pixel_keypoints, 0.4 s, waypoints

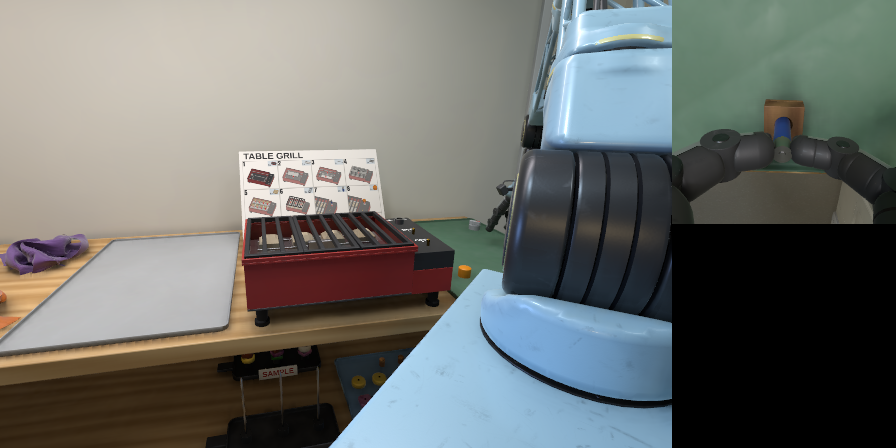R 503 38 950, 0 95 30, -20 -29 93, 9, tips 0 -18 157, 30 105 172, 0 14 160, -30 105 172. Base. Camera 372, 0 -95 -30

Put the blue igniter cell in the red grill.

R681440480676509485671506477t500504498i500492504m500492496r500492504
